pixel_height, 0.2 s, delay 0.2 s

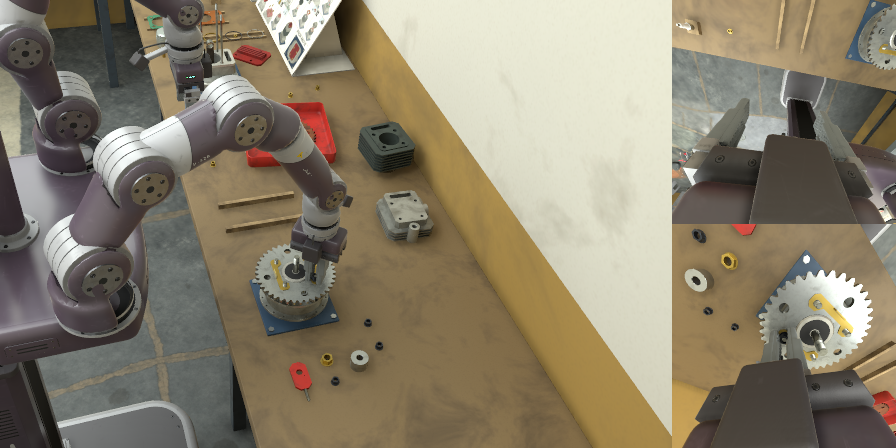R 53 1088 992, 0 100 0, -94 0 35, 12. L -213 888 1224, 0 100 1, 32 1 -95, 94. Base. Camera 1199, 6 69 72, 100 -9 0

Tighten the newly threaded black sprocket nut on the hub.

R315272111501512500515 L188109311 B500500500
